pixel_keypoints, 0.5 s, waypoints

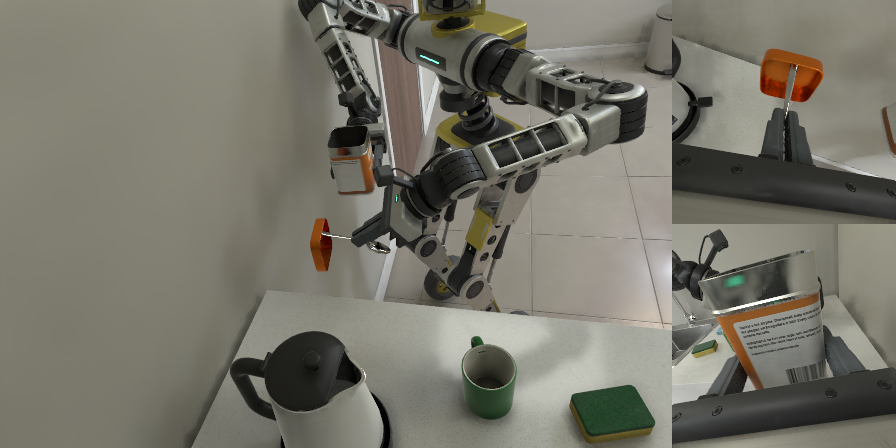R 38 -107 959, -13 74 -66, -97 4 24, 73. L 42 23 837, -68 46 56, 14 -68 72, 4. Camera 768, -19 -74 -65

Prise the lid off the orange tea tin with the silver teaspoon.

R524364500538416501497420499 L578596533530626536528638541
